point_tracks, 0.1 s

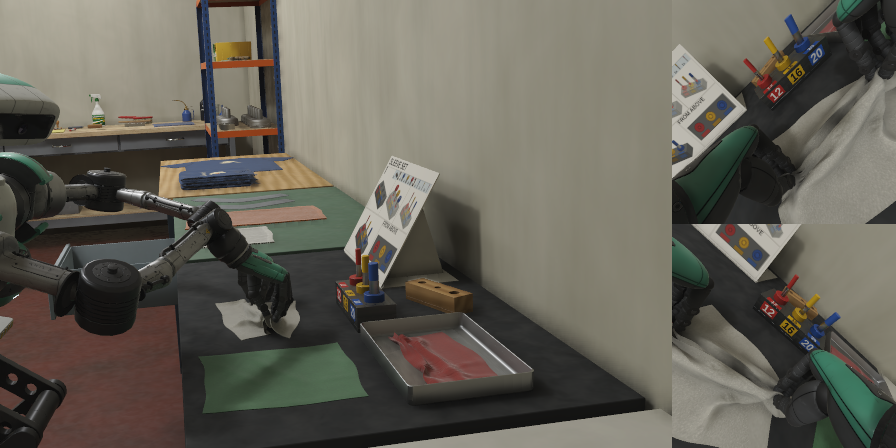R -128 180 1670, 8 98 20, 95 -13 27, 0, tips 16 38 123, 21 51 126, 5 52 125, -13 47 122, -28 49 110. L -168 171 1858, 8 98 19, -100 9 -3, 0, tips 14 -32 123, 21 -46 124, 2 -47 124, -13 -47 121, -27 -49 109. Base. Camera 526, -5 -98 -19
0: (265.7, 254.8, 1.646)
1: (266.4, 313.5, 1.668)
2: (276.1, 311.9, 1.673)
3: (0.016, 0.038, 0.123)
4: (0.021, 0.051, 0.126)
5: (0.005, 0.052, 0.125)
6: (-0.013, 0.047, 0.122)
7: (-0.028, 0.049, 0.110)
10: (254.6, 247.5, 1.835)
11: (255.3, 300.2, 1.857)
12: (264.3, 299.4, 1.858)
13: (0.014, -0.032, 0.123)
14: (0.021, -0.046, 0.124)
15: (0.002, -0.047, 0.124)
16: (-0.013, -0.047, 0.121)
17: (-0.027, -0.049, 0.109)
base: (0.000, 0.000, 0.000)

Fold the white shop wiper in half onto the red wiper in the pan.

0: (266.4, 255.2, 1.647)
1: (267.0, 313.9, 1.668)
2: (276.7, 312.3, 1.674)
3: (0.020, 0.073, 0.104)
4: (0.018, 0.026, 0.113)
5: (0.005, 0.041, 0.119)
6: (-0.013, 0.047, 0.121)
10: (255.3, 248.7, 1.838)
11: (255.8, 301.4, 1.860)
12: (264.7, 300.6, 1.861)
13: (0.020, -0.071, 0.105)
14: (0.019, -0.027, 0.114)
15: (0.006, -0.037, 0.119)
16: (-0.013, -0.048, 0.121)
